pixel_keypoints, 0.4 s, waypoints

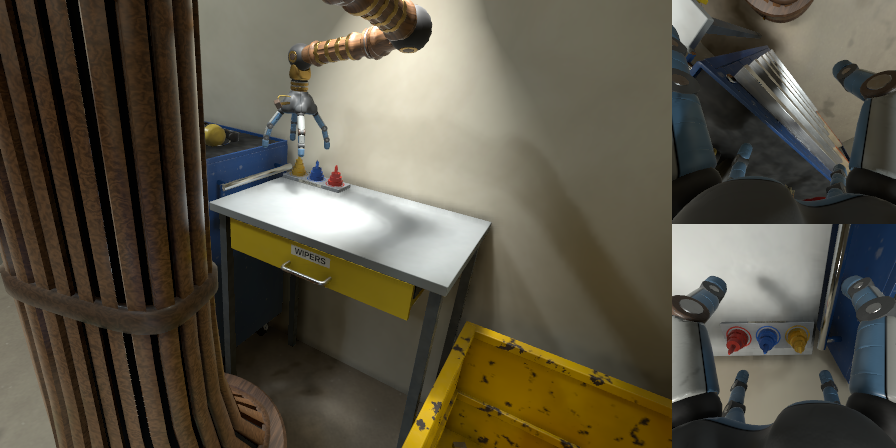R -138 -281 1401, -9 90 42, -22 -43 88, 195, tips 0 -108 179, 108 0 179, 0 107 179, -108 0 179. L -579 -272 1239, -8 91 41, -42 34 -84, 173, tips 0 96 179, 146 0 158, 0 -97 179, -145 0 159. Base. Camera 1342, 8 -91 -41

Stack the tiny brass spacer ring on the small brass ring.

R460327465462394463454371468t500498500i502500500m500502500r498500500 L309308500284377492340360507t500515500i500500500m500487500r499500498 B500500500
